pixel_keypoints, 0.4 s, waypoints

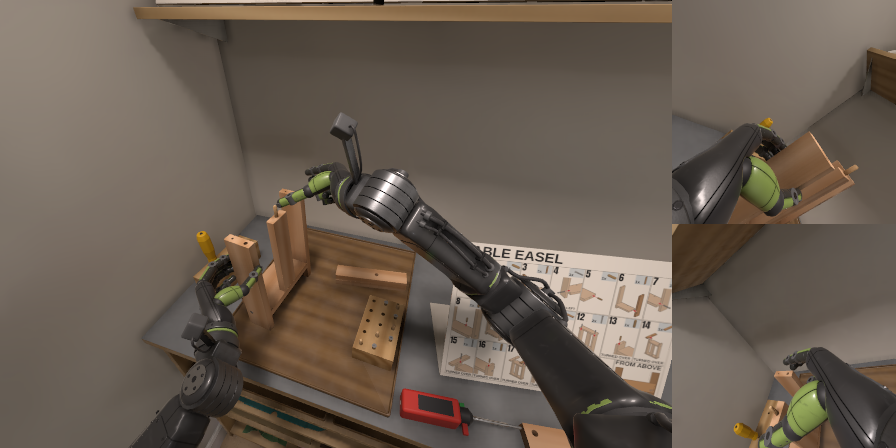R -71 -69 517, -85 14 51, 36 -53 76, 96, tips 15 -12 123, 24 105 124, 6 106 125, -10 40 66, -22 39 60. L -190 84 552, 42 -56 72, 91 26 -33, 53, tips 15 -12 124, 21 -80 125, 5 -81 125, -12 -81 122, -27 -76 109. Base. Head -13 38. Camera 631, 0 -79 -61

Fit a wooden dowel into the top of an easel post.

R535439551477493574485458509t500525502i500475501m500479500r500500500l500500500 L361630500418567505396554496t504447480i499531491m499517496r500507500l500500500 B500500500
